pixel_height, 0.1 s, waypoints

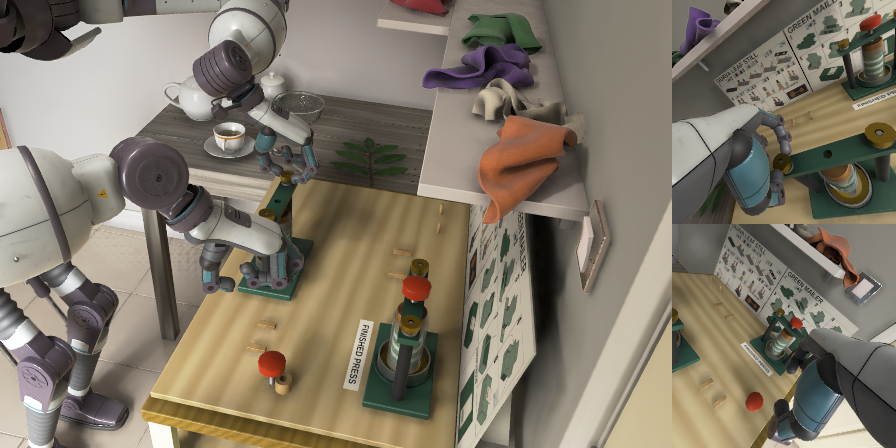R -90 611 672, 2 100 1, 99 -2 13, 29, tips 24 24 134, 25 92 135, 8 54 93. L -61 652 1058, 2 100 1, -100 2 -5, 5, tips 12 -40 134, 39 -74 136, 9 -56 87. Base. Camera 841, 3 58 81, 100 -6 0

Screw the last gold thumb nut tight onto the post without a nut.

R252289231t500500500i500500501m500500500 L287177188500501500495t500494498i500505497m500500499 B500500500
